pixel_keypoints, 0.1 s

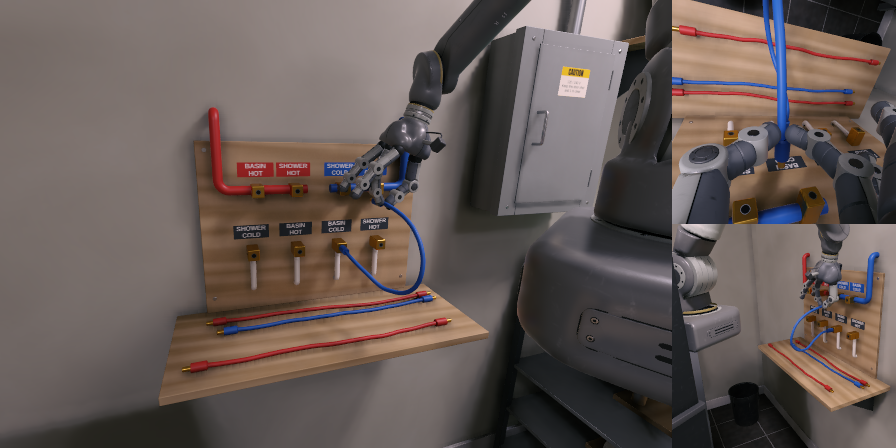R 111 -59 749, -34 92 19, -85 -21 -49, 3, tips 0 -15 175, 30 95 176, 0 11 177, -30 94 177. Camera 435, 3 -97 -25

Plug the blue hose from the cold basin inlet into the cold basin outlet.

R577374521559450519553448525t500530483i500499500m500457471r500499500
